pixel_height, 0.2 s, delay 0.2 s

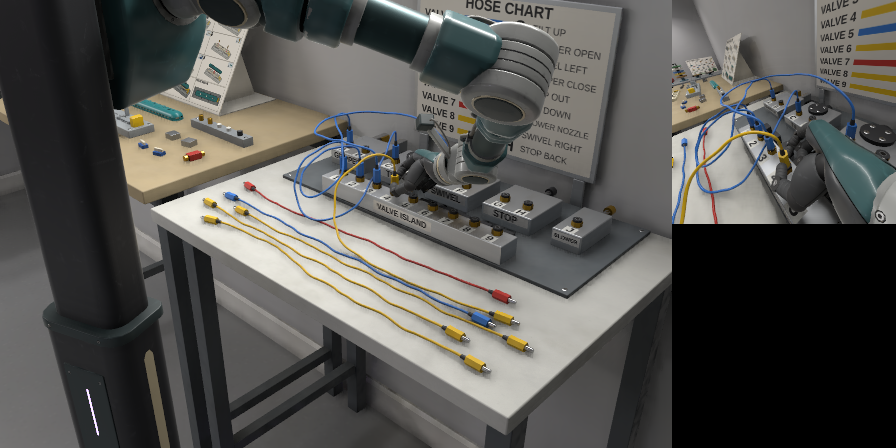R 92 546 1184, -70 69 18, 17 -9 98, 2, tips 20 35 106, 19 59 108, 6 45 62, -10 43 56, -22 42 51. Base. Camera 600, -1 46 89, 100 2 0

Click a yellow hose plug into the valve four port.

R390194044499500500498t500518489i503481488m500499501r500500500l500500500 B500500500
